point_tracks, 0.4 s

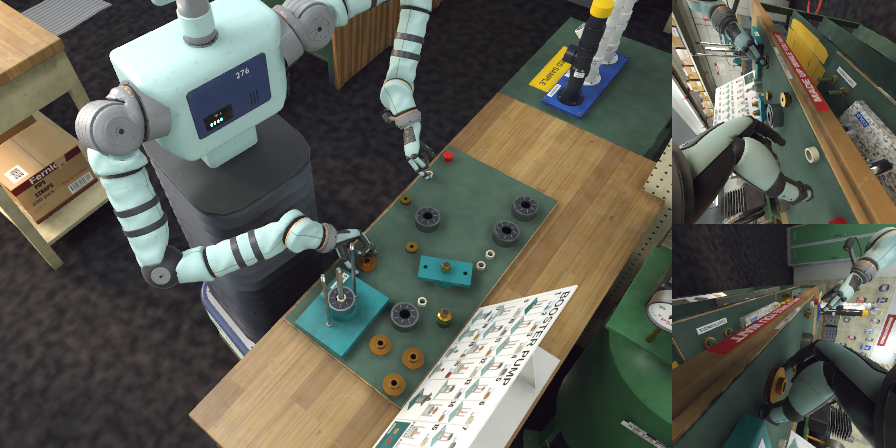R 67 87 1326, 56 76 33, 62 -65 44, 34, tips 12 8 104, 12 72 105, 5 37 63. L 236 -147 1450, 68 57 47, 26 -78 56, 41, tips 13 -2 105, 13 -76 105, 5 -36 62. Base. Camera 1144, -5 -59 -80
0: (335.0, 220.9, 1.287)
1: (357.0, 268.3, 1.314)
2: (371.0, 252.6, 1.338)
3: (0.012, 0.008, 0.104)
4: (0.012, 0.072, 0.105)
5: (0.005, 0.037, 0.063)
10: (398.6, 134.7, 1.394)
11: (430.5, 156.2, 1.467)
12: (426.3, 173.7, 1.433)
13: (0.013, -0.002, 0.105)
14: (0.013, -0.076, 0.105)
15: (0.005, -0.036, 0.062)
base: (0.000, 0.000, 0.000)

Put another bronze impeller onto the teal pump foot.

0: (335.2, 220.6, 1.288)
1: (360.1, 264.8, 1.320)
2: (368.4, 255.5, 1.334)
3: (0.013, 0.015, 0.104)
4: (0.013, 0.065, 0.105)
10: (398.6, 134.7, 1.394)
11: (430.5, 156.1, 1.467)
12: (426.3, 173.8, 1.433)
13: (0.013, -0.002, 0.104)
15: (0.005, -0.037, 0.062)
